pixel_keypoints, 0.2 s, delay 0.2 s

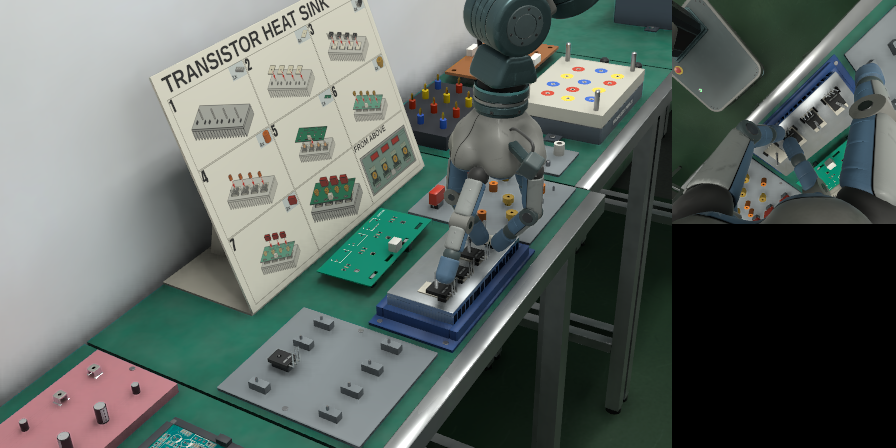R 182 12 1098, 2 87 49, -84 -25 48, 4, tips 0 -11 158, 115 0 146, 0 11 157, -115 0 146. Camera 659, -6 -85 -51

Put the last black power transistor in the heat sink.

R659367497t500500500i508500493m500500500r492500492
